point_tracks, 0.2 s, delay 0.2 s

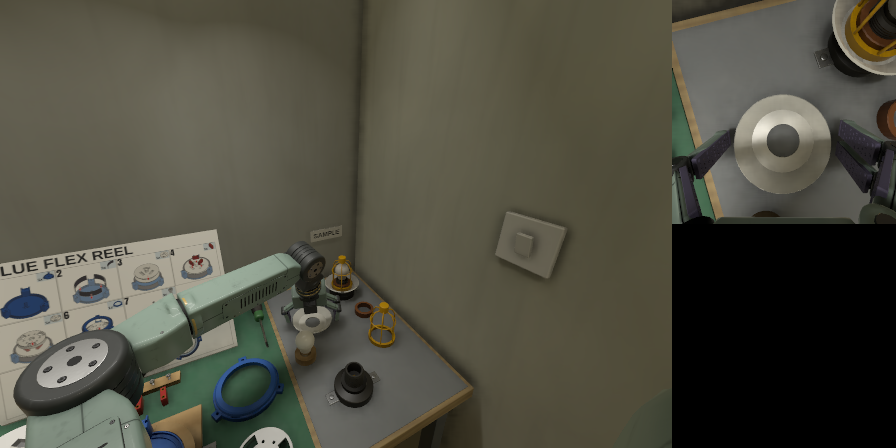R -67 263 730, 0 74 67, 99 -10 10, 120. Base. Camera 534, 0 -93 -37
0: (308.3, 291.9, 0.650)
1: (286.6, 318.9, 0.723)
2: (335.8, 312.3, 0.737)
base: (0.000, 0.000, 0.000)

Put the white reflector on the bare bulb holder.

0: (308.3, 292.7, 0.651)
1: (288.9, 319.5, 0.725)
2: (333.5, 313.6, 0.738)
